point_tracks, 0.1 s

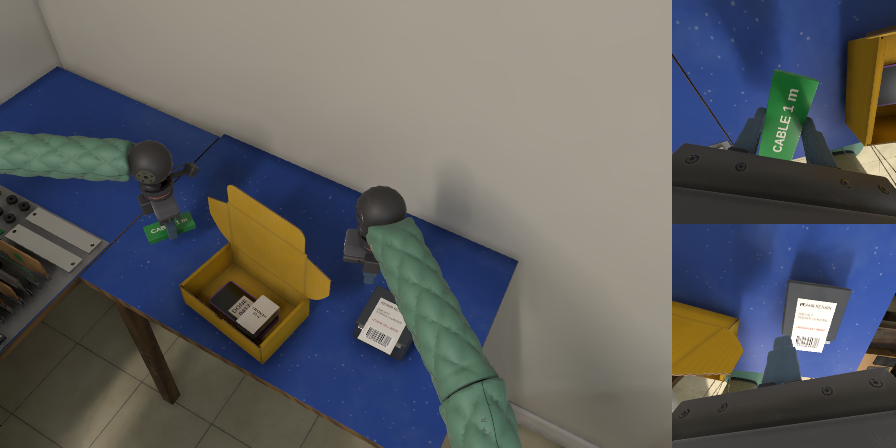R 67 107 1145, -5 62 78, 99 14 -5, 0. L -386 4 1310, -5 62 78, 48 70 -53, 45. Base. Camera 1154, 5 -62 -78
0: (374.5, 240.3, 1.051)
1: (363.5, 275.1, 1.146)
2: (373.3, 276.5, 1.145)
10: (157.8, 190.4, 1.216)
11: (172.7, 234.8, 1.293)
12: (163.7, 215.2, 1.328)
base: (0.000, 0.000, 0.000)

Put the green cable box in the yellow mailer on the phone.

0: (374.6, 240.5, 1.052)
1: (363.4, 275.3, 1.146)
2: (373.3, 276.7, 1.145)
10: (170.2, 202.8, 1.198)
11: (185.6, 246.4, 1.276)
12: (173.8, 228.0, 1.306)
base: (0.000, 0.000, 0.001)
